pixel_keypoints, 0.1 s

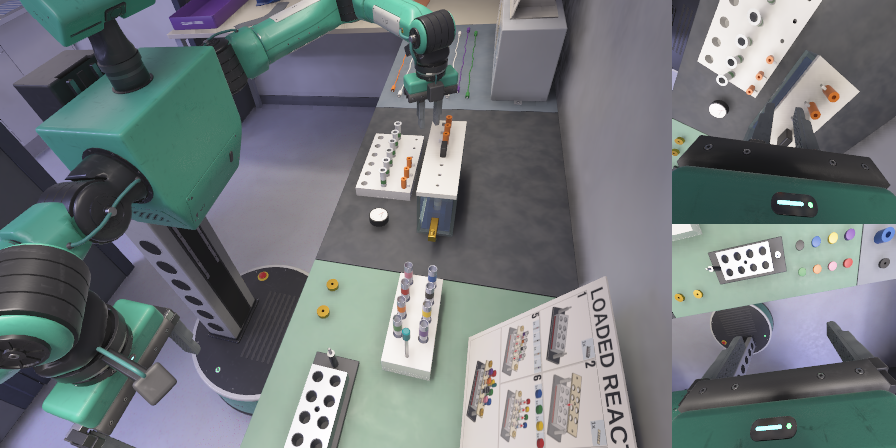R -201 198 443, 15 66 74, -28 74 -61, 110. L 225 -250 928, 15 66 73, 98 -22 0, 26. Base. Camera 748, -15 -66 -74

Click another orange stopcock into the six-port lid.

R265689500 L590278511597346506578348515 B500500500
